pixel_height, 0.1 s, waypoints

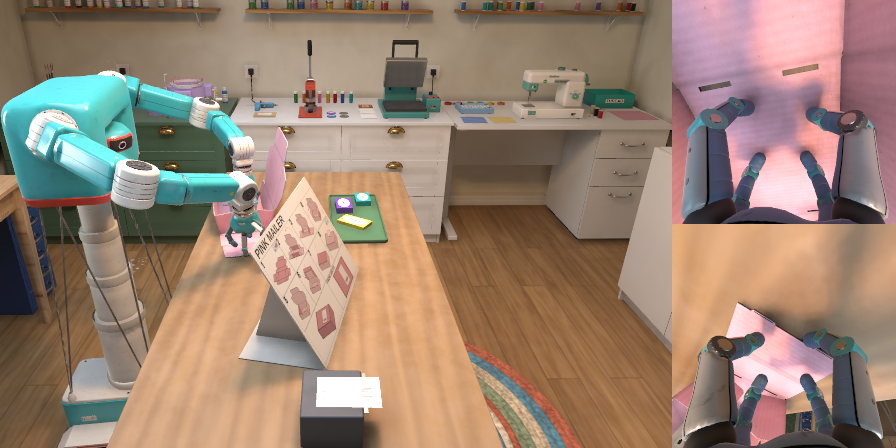R -248 741 1409, -2 95 32, -100 -2 -1, 59, tips 0 -36 124, 36 0 123, 0 36 123, -36 0 123. L -302 759 1699, -1 100 1, 67 0 75, 66, tips 0 39 122, 49 0 123, 0 -40 122, -36 0 121. Base. Camera 773, 0 43 90, 100 -1 0

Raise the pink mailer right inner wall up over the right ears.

R248243029500500500499i500500500m500500500r500500500 L244211000500500500510t500506501i496500501m500495502r492500502 B500500500
